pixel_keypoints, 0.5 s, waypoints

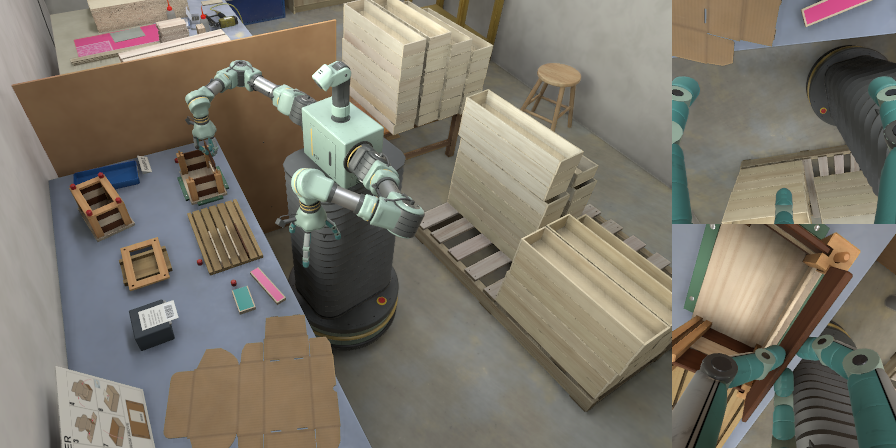R -528 -301 2093, 0 70 72, 91 -29 29, 14, tips 0 -7 145, 17 9 147, -17 9 147. L -72 56 1517, 0 70 72, -76 -47 45, 142, tips 0 82 147, 71 -41 147, -71 -41 147. Base. Camera 1444, 0 -70 -72

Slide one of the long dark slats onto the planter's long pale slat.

R366357500371392503376390500t500513492i498491497m504490497 L474484500456507500495546500 B500500500
